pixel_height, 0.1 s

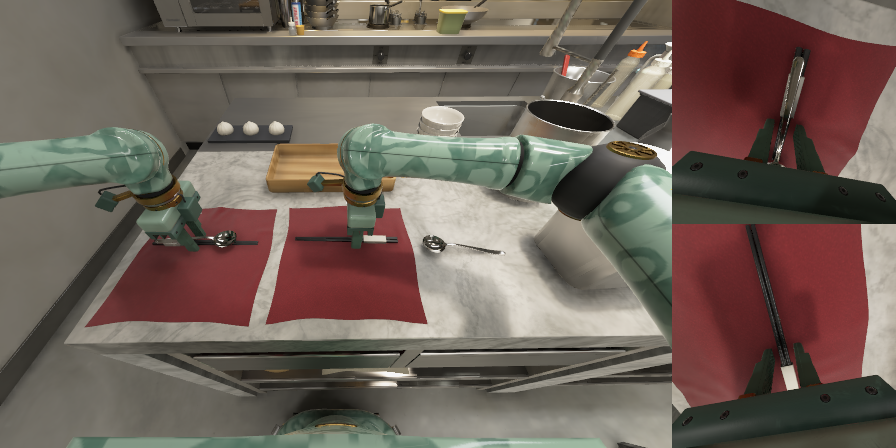R 44 402 314, -1 100 0, 2 0 100, 28. L -307 402 306, 0 100 1, 1 -1 100, 28. Base. Head 0 49. Camera 416, 0 75 66, 100 0 0

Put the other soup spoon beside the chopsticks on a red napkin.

R355235017 L194238017500500500500 B500500500
